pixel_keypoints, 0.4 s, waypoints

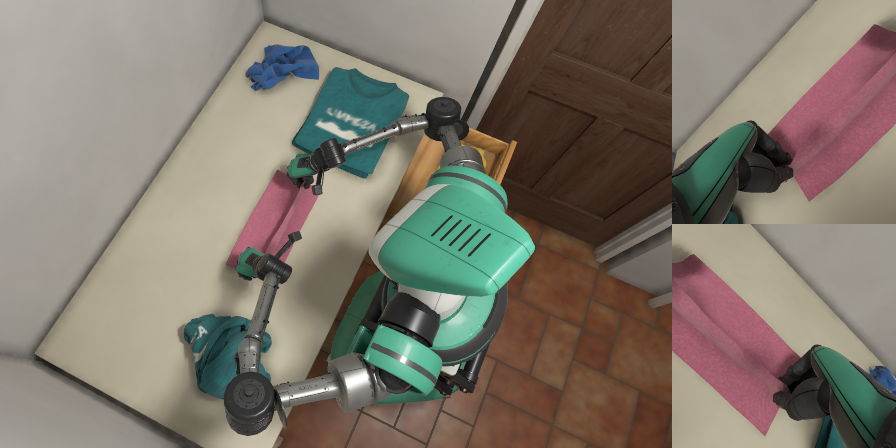R -98 -117 1467, 8 39 92, -97 -20 17, 0, tips 16 41 124, 22 49 125, 3 47 126, -13 47 121, -27 49 109. L -213 124 1373, 5 41 91, 82 50 -27, 0, tips 14 -44 124, 22 -52 126, 4 -46 125, -12 -47 122, -28 -49 109. Base. Camera 2187, 2 -35 -93

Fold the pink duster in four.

R466421518475451517469449517t504536479i496477488m502489493r500500500l500500500 L422549519433574517427568517t506464479i497524488m501509495r500499500l500500500 B500500500
